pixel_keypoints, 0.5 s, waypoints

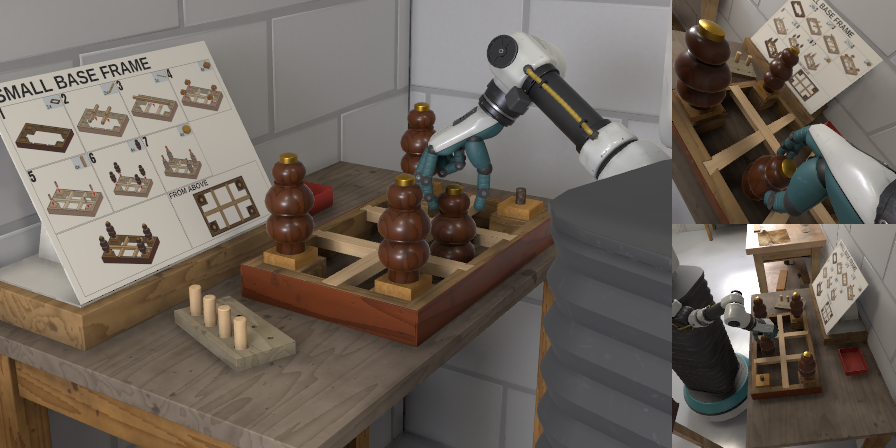R 169 -35 1418, 1 94 34, -98 -5 18, 49, tips 16 10 125, 24 74 126, 6 74 125, -10 43 56, -22 42 51. Base. Camera 566, -1 -94 -34

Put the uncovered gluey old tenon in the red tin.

R618330498641453497589450498t498504500i500506500m500506500r500497510l501497508
